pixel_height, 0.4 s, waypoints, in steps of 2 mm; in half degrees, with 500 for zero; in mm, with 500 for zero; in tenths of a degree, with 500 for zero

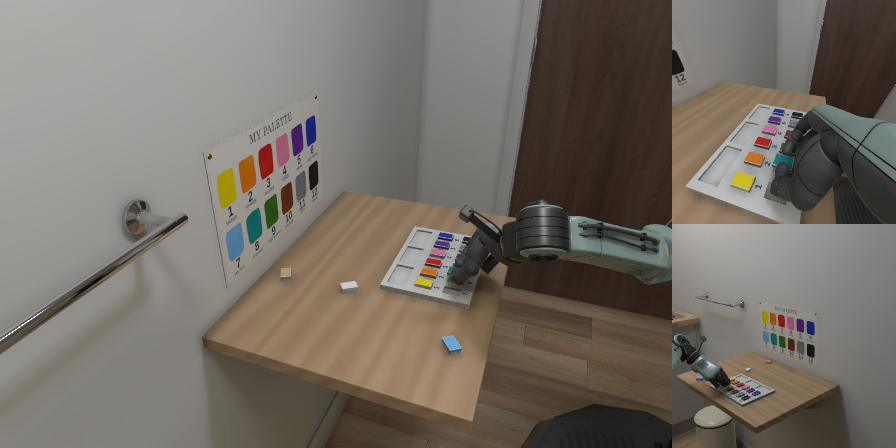R 217 544 779, -48 85 23, 43 0 90, 7, tips 22 36 129, 24 71 131, 8 54 76, -13 52 67. Base. Camera 1375, -2 48 87, 100 3 0

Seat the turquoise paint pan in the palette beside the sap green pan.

R456273412500499500493t501506497i501493497m500500500r500500500 B500500500
